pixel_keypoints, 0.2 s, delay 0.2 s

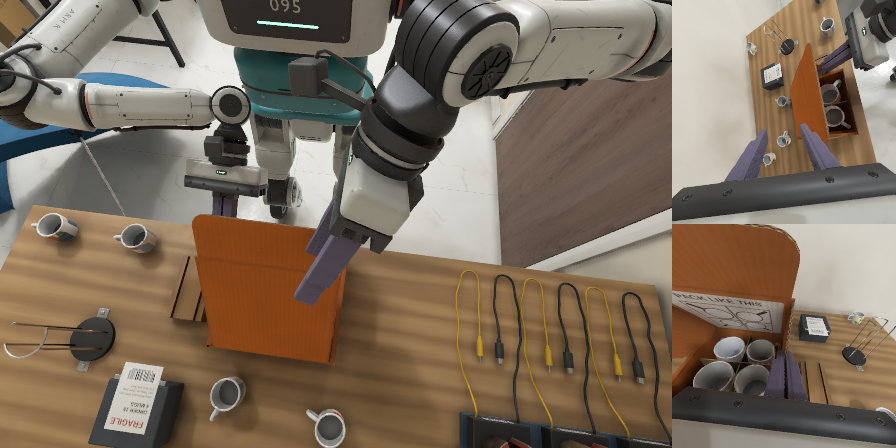R -208 57 599, -14 97 21, -99 -15 7, 2. L -26 52 383, -41 66 63, 11 -65 75, 60. Base. Camera 1559, 2 -35 -94

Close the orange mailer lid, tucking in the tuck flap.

R390447499391545501382543501 L477462546448531534432607538 B500500500
